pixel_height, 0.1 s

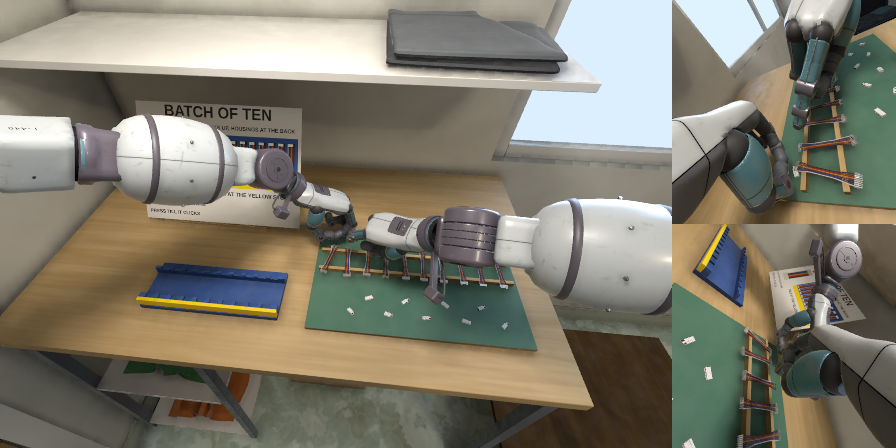R 108 555 464, 7 91 42, -84 -17 52, 0, tips 44 96 117, 41 136 150, 7 49 80. L -4 599 539, 9 100 -4, -94 7 -34, 0, tips 24 -49 133, 28 -64 135, 9 -54 84. Base. Head 0 46. Camera 630, 0 72 70, 100 0 0

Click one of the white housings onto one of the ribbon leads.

R384248076t500500500i500500500m500500500 L334236032t500500499i499500499m500499498 B500500500
